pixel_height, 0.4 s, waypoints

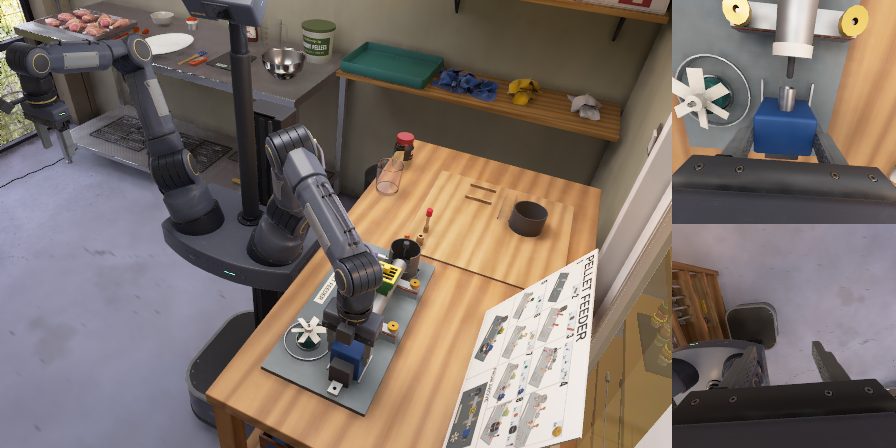R -669 660 1095, 0 100 0, -90 0 44, 70. L 70 842 633, -1 100 -1, 90 1 -43, 66. Base. Camera 910, 3 62 78, 100 -5 0

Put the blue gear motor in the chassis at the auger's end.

R057146250 L351344071500500500490 B500500500
